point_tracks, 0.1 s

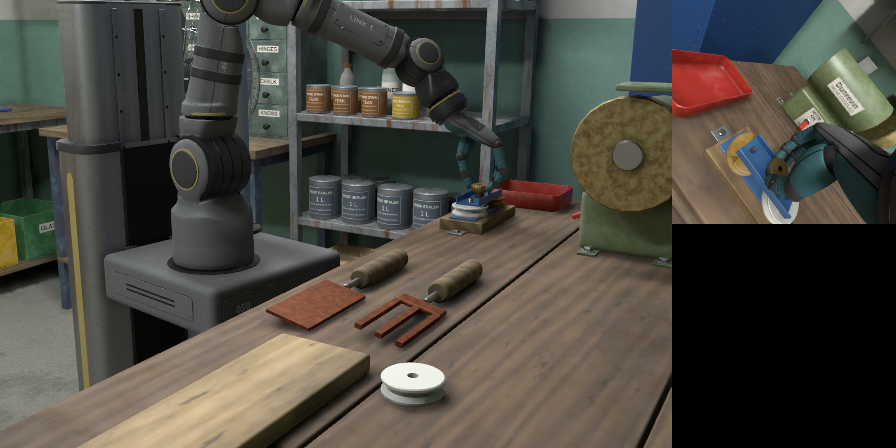R 230 -66 1272, -2 97 24, 92 11 -39, 20, tips 14 25 104, 18 57 105, 3 58 105. Base. Camera 312, 0 -97 -25
0: (482.8, 107.2, 1.242)
1: (465.7, 180.9, 1.279)
2: (490.4, 183.3, 1.264)
3: (0.014, 0.025, 0.104)
4: (0.018, 0.057, 0.105)
5: (0.003, 0.058, 0.105)
base: (0.000, 0.000, 0.000)

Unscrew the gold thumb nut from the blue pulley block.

0: (481.9, 106.9, 1.243)
1: (470.1, 181.7, 1.272)
2: (486.0, 182.0, 1.271)
3: (0.014, 0.037, 0.100)
4: (0.017, 0.047, 0.103)
5: (0.003, 0.051, 0.103)
